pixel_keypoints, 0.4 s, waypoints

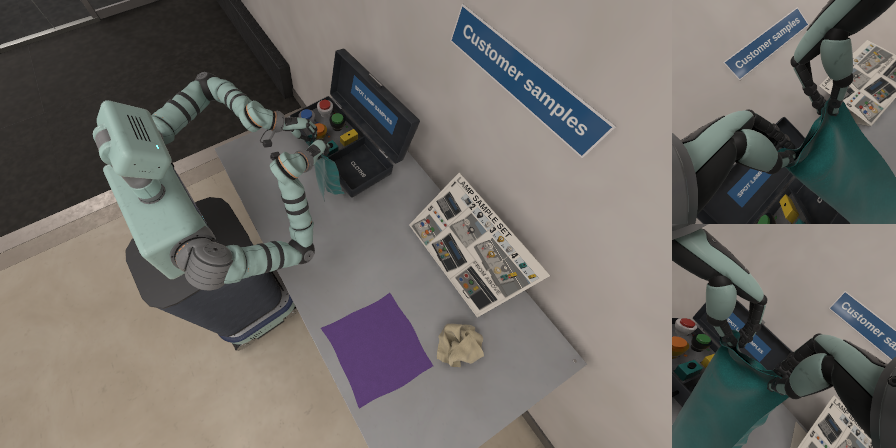R -44 -228 1067, 22 3 97, 65 -75 -12, 0, tips 13 29 105, 19 42 106, 5 42 106. L -83 -285 1108, 46 42 79, -86 41 28, 0, tips 13 -37 102, 18 -47 105, 4 -46 104. Base. Camera 1207, -2 -44 -90

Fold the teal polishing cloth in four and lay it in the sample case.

R474379498483397498486393499t502520492i498488494m499493497 L454337499471375499476371499t502490496i499510496m500503499
